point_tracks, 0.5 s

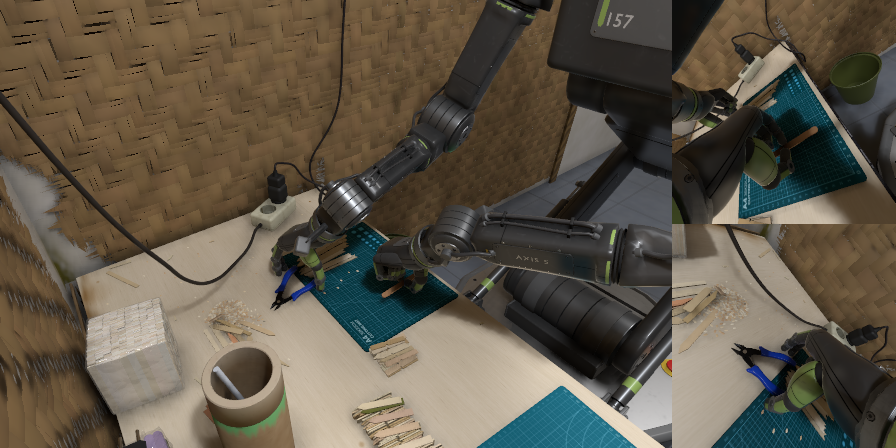R -71 103 860, 3 81 58, -84 -30 46, 80, tips 15 -1 124, 24 94 125, 6 94 125, -10 40 66, -22 39 60. L 122 113 822, 2 79 61, 63 47 -62, 0, tips 18 -34 107, 19 -55 108, 6 -44 65, -10 -41 58, -21 -41 52. Camera 600, -3 -81 -58
0: (293.5, 225.9, 0.790)
1: (319.8, 284.7, 0.837)
2: (279.1, 266.7, 0.883)
3: (0.015, -0.001, 0.124)
4: (0.024, 0.094, 0.125)
5: (0.006, 0.094, 0.125)
6: (-0.010, 0.040, 0.066)
7: (-0.022, 0.039, 0.060)
10: (405.4, 233.5, 0.748)
11: (404.2, 286.3, 0.815)
12: (396.5, 280.4, 0.828)
13: (0.018, -0.034, 0.107)
14: (0.019, -0.055, 0.108)
15: (0.006, -0.044, 0.065)
16: (-0.010, -0.041, 0.058)
17: (-0.021, -0.041, 0.052)

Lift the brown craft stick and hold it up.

0: (293.5, 225.9, 0.790)
1: (319.8, 284.7, 0.837)
2: (279.0, 266.6, 0.883)
6: (-0.010, 0.041, 0.066)
7: (-0.021, 0.039, 0.060)
10: (423.1, 231.7, 0.679)
11: (420.2, 289.5, 0.747)
12: (411.5, 283.0, 0.759)
13: (0.018, -0.038, 0.104)
14: (0.020, -0.051, 0.105)
15: (0.006, -0.044, 0.064)
16: (-0.011, -0.042, 0.058)
